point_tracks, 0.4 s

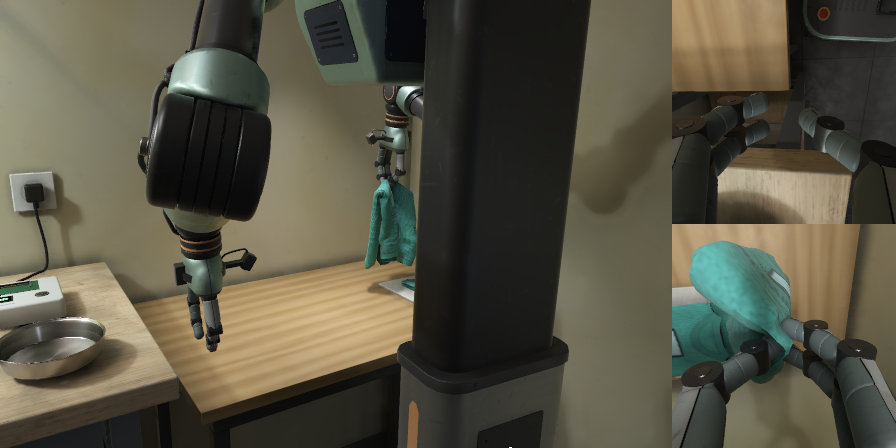R 138 -111 1387, -9 92 38, -52 -37 77, 0, tips 0 -8 145, 12 5 148, -12 4 147. L -203 177 849, -2 92 38, 43 35 -83, 22, tips 0 20 145, 12 -19 147, -12 -19 146. Base. Camera 520, 1 -97 -24
0: (394.0, 135.2, 1.341)
1: (390.0, 181.6, 1.379)
2: (385.5, 179.2, 1.395)
3: (0.000, -0.008, 0.145)
4: (0.012, 0.005, 0.148)
5: (-0.012, 0.004, 0.147)
10: (202.2, 266.8, 0.803)
11: (211.0, 341.0, 0.831)
12: (204.7, 327.0, 0.867)
13: (0.000, 0.020, 0.145)
14: (0.012, -0.019, 0.147)
15: (-0.012, -0.019, 0.146)
base: (0.000, 0.000, 0.000)

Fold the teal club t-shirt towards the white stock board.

0: (369.0, 140.3, 1.316)
1: (364.5, 187.0, 1.357)
2: (360.2, 184.3, 1.372)
3: (0.000, 0.019, 0.127)
4: (0.012, -0.020, 0.134)
5: (-0.012, -0.017, 0.134)
10: (202.0, 266.9, 0.803)
11: (210.8, 341.1, 0.831)
12: (204.5, 327.1, 0.867)
13: (0.000, 0.021, 0.145)
14: (0.012, -0.020, 0.147)
